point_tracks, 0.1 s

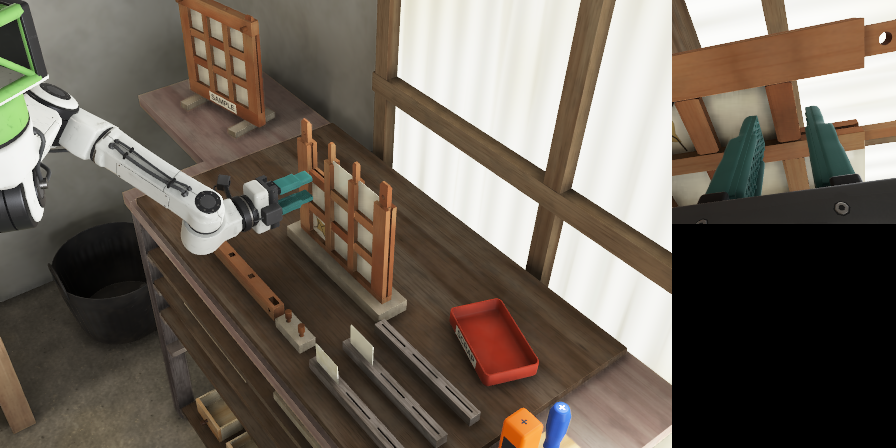R -63 -72 1541, 82 -37 45, 0 -77 -64, 36. Base. Camera 1980, 0 -77 -64
0: (250.2, 208.4, 1.487)
1: (303.3, 197.6, 1.558)
2: (302.6, 175.0, 1.523)
base: (0.000, 0.000, 0.000)

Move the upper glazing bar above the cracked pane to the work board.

0: (259.9, 204.3, 1.497)
1: (312.2, 193.2, 1.568)
2: (311.5, 170.7, 1.532)
